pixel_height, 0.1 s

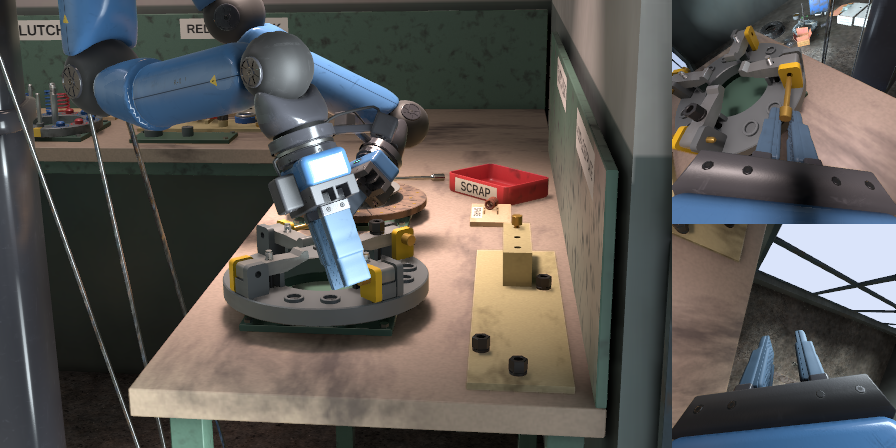R 3 353 1042, 30 91 -30, 30 -39 -87, 30. L -17 436 1524, -53 51 -68, -55 41 73, 14. Base. Camera 511, -1 28 96, 100 2 0

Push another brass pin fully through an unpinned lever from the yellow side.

R347273158 L327222075500500500486 B500500500
